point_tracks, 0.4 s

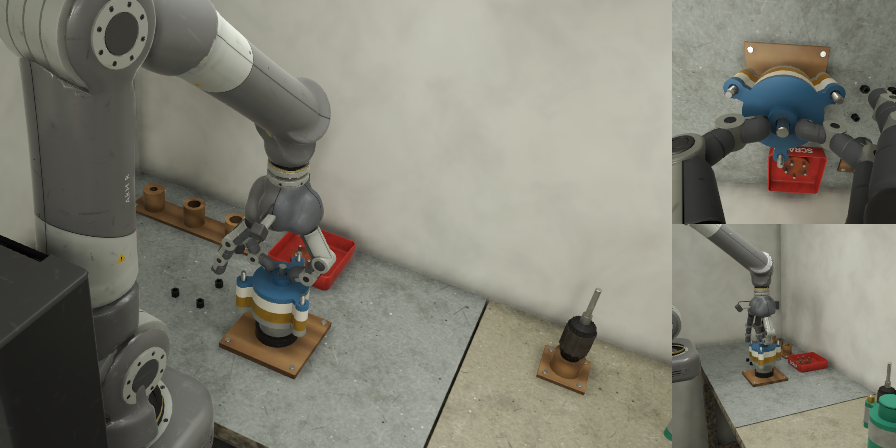R -86 76 1107, -10 81 57, -91 -31 28, 23, tips 0 -25 159, 30 95 176, 0 21 161, -30 95 176. Camera 853, 11 -81 -58
0: (284.6, 208.5, 1.038)
1: (292.8, 276.1, 1.101)
2: (268.3, 267.1, 1.113)
3: (0.000, -0.025, 0.159)
4: (0.030, 0.095, 0.176)
5: (0.000, 0.021, 0.161)
6: (-0.030, 0.095, 0.176)

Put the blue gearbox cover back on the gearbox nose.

0: (284.7, 208.6, 1.038)
1: (295.6, 277.3, 1.099)
2: (265.4, 266.1, 1.114)
3: (0.000, -0.030, 0.158)
4: (0.030, 0.111, 0.167)
5: (0.000, 0.028, 0.160)
6: (-0.030, 0.112, 0.167)
